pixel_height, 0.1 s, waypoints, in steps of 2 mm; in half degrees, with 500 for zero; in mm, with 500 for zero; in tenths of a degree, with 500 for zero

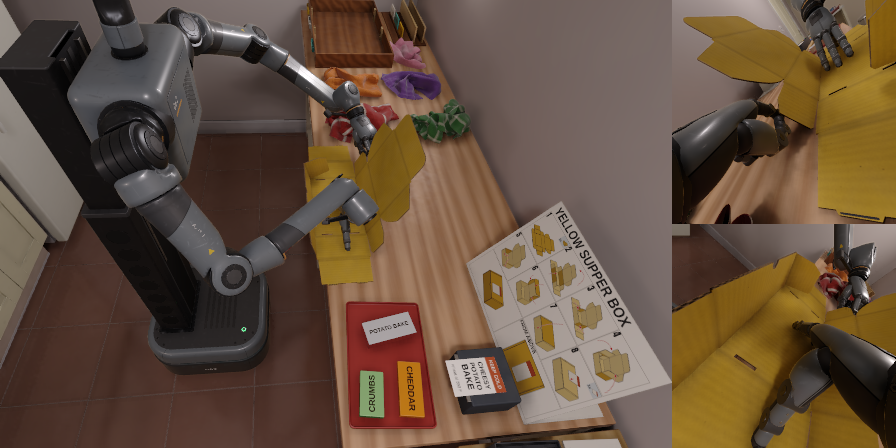R 82 923 725, 3 100 -5, -12 5 99, 96, tips 19 -32 112, 33 140 100, 6 151 105, -21 138 103. L 159 913 1045, 20 94 -28, -50 34 79, 0, tips 35 -77 94, 30 -110 121, 6 -40 65, -13 -38 59. Base. Camera 1743, 5 78 62, 100 -6 0

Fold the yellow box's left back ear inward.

R343230405500498501500t501503502i500500501m500495505r500501500 L353149422497506499500t500500500i500501499m500500500r500500501 B500500500
